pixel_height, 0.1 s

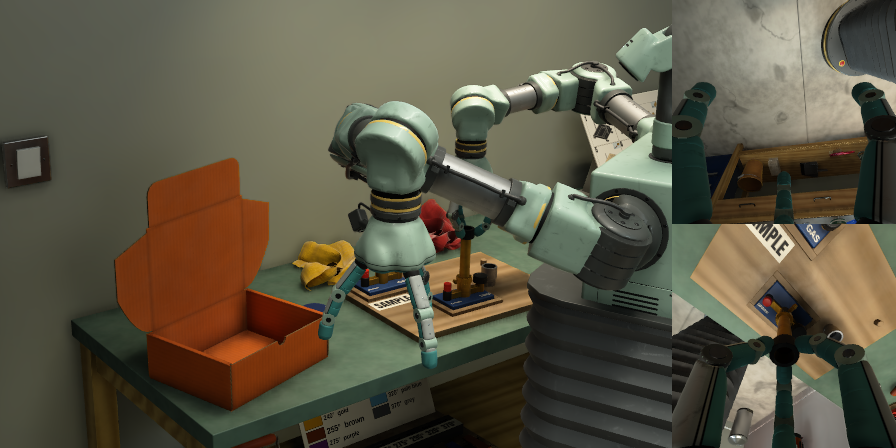R 259 741 2060, 0 100 0, 66 0 75, 25, tips 0 -20 146, 19 11 146, -17 10 146. L 72 578 1241, 0 100 0, 53 0 85, 142, tips 0 82 147, 71 -41 147, -71 -41 147. Base. Camera 913, 0 33 94, 100 0 0

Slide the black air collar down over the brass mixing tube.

R466231164500500500485t500510496i487492494m514492493 L392330334 B500500500
